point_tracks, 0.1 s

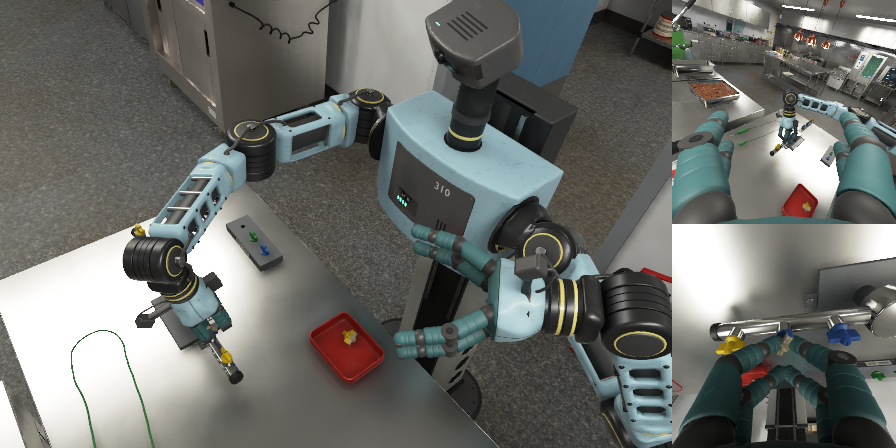R -214 179 905, 21 58 79, -50 -63 59, 3, tips 19 -9 130, 19 10 131, -19 5 130, -19 -5 130. L 90 75 570, -96 -8 27, 21 -83 52, 112, tips 19 66 131, 19 -66 131, -19 -66 131, -19 66 131. Base. Camera 1738, 6 -71 -70
0: (185.4, 291.3, 0.810)
1: (217.6, 327.6, 0.898)
2: (213.0, 318.2, 0.912)
3: (0.019, -0.009, 0.130)
4: (0.019, 0.010, 0.131)
5: (-0.019, 0.005, 0.130)
6: (-0.019, -0.005, 0.130)
10: (528.0, 302.4, 0.538)
11: (422.2, 239.7, 0.604)
12: (406.6, 345.0, 0.536)
13: (0.019, 0.066, 0.131)
14: (0.019, -0.066, 0.131)
15: (-0.019, -0.066, 0.131)
16: (-0.019, 0.066, 0.131)
base: (0.000, 0.000, 0.000)

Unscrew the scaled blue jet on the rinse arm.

0: (185.3, 287.6, 0.808)
1: (217.2, 324.9, 0.896)
2: (212.7, 315.1, 0.910)
3: (0.019, -0.011, 0.130)
4: (0.019, 0.012, 0.131)
5: (-0.019, 0.007, 0.130)
6: (-0.019, -0.007, 0.130)
10: (528.1, 301.3, 0.538)
11: (422.3, 238.9, 0.605)
12: (406.8, 343.9, 0.536)
